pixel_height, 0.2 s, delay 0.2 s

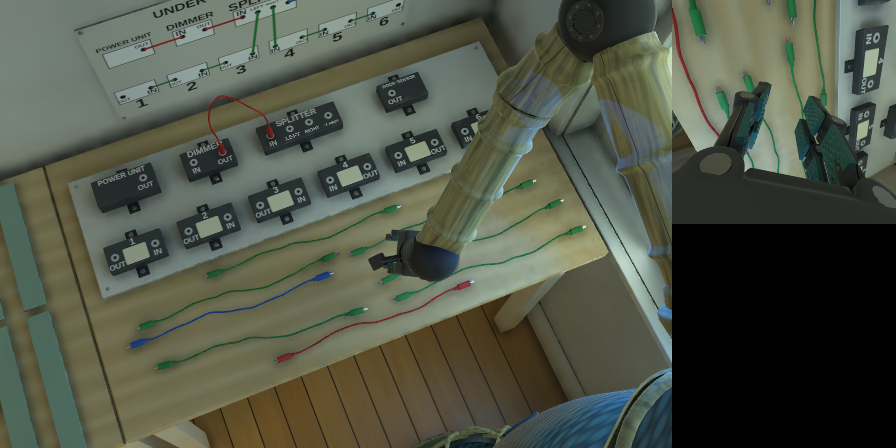R 127 1468 495, -16 93 34, 10 -32 94, 41. Camera 1571, 0 94 35, 100 0 0

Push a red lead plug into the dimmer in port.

R442275081472462474499
